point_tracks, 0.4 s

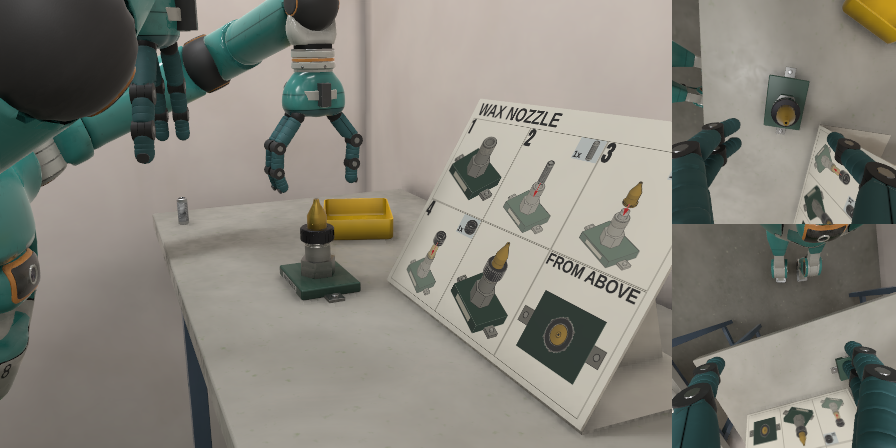R -179 -89 648, 2 96 27, -8 -27 96, 126, tips 0 -75 146, 12 74 147, -12 74 147. L -29 -68 913, 1 96 27, 90 -13 42, 95, tips 0 57 146, 12 -55 147, -12 -55 147. Base. Camera 342, -2 -96 -27
0: (146.9, 10.2, 0.616)
1: (143.3, 145.5, 0.578)
2: (171.0, 126.1, 0.718)
3: (0.000, -0.075, 0.146)
4: (0.012, 0.074, 0.147)
5: (-0.012, 0.074, 0.147)
10: (312.9, 89.9, 0.880)
11: (350.6, 171.5, 0.937)
12: (277.2, 179.6, 0.889)
13: (0.000, 0.057, 0.146)
14: (0.012, -0.055, 0.147)
15: (-0.012, -0.055, 0.147)
base: (0.000, 0.000, 0.000)

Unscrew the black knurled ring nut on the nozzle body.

0: (147.0, 10.3, 0.616)
1: (143.4, 145.6, 0.578)
2: (171.1, 126.2, 0.718)
10: (314.6, 115.7, 0.895)
11: (344.9, 199.4, 0.922)
12: (288.5, 198.7, 0.932)
13: (0.000, 0.043, 0.146)
14: (0.012, -0.035, 0.147)
15: (-0.012, -0.035, 0.147)
